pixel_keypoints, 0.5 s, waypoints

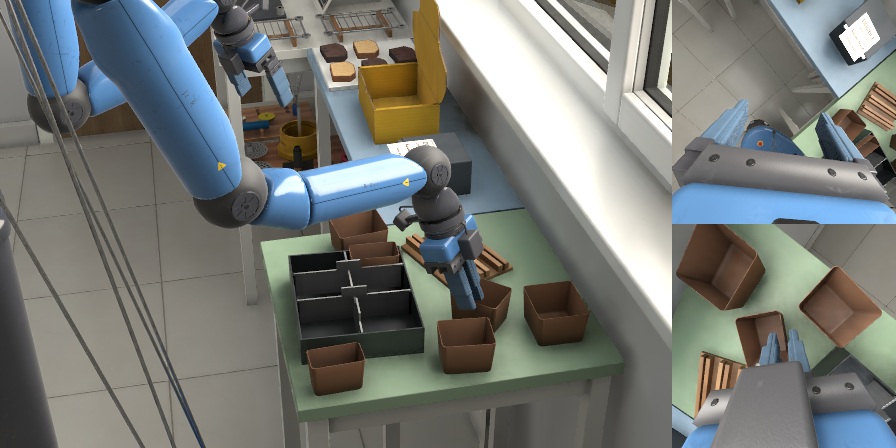R 206 113 1610, 34 85 40, -54 52 -66, 16. L -130 -238 1873, 30 67 68, 76 26 -60, 94. Base. Camera 1816, -3 -84 -54

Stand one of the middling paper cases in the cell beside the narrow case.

R607511501636601500626617502 L403224500 B500500500
